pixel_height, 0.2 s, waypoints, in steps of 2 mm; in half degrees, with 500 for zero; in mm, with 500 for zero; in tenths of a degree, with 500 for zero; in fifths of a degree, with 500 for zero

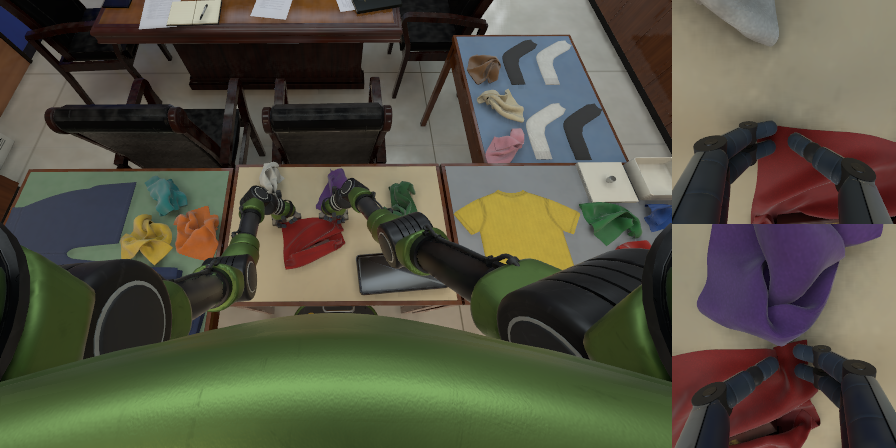R -8 1013 413, 0 100 0, 100 0 5, 15, tips 0 -14 141, 12 18 144, -12 18 144. L -192 1013 400, 0 100 0, 98 0 19, 11, tips 0 13 140, 12 -16 143, -12 -16 144. Base. Head 0 69. Camera 1808, 0 93 36, 100 0 0

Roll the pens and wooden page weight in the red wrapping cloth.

R332218397500500500485t500518492i500483494m500483494 L288221397500500500501t500510505i500494503m500494503 B500500500
